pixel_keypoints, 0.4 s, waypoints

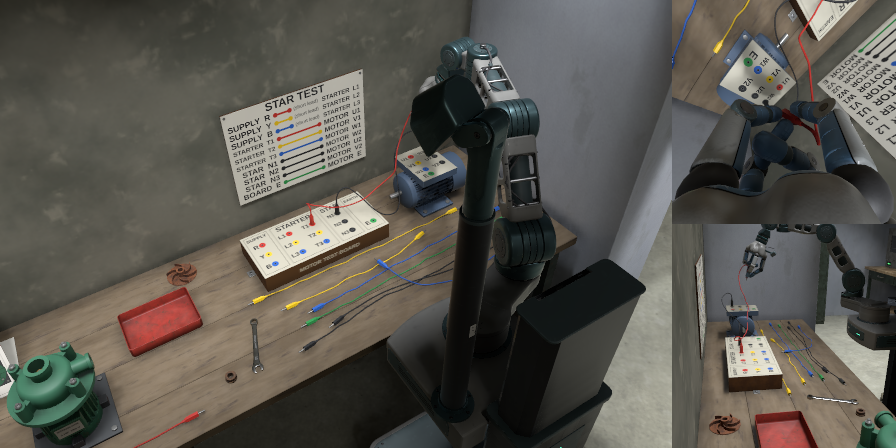R 263 -307 1674, -18 47 87, -47 -81 34, 0, tips 0 -17 157, 25 0 161, 0 -23 98, 3 0 143. Base. Camera 2006, -7 -74 -67

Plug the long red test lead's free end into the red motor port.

R600290546586332544585323544i482500492m500499500r507500495 B500500500
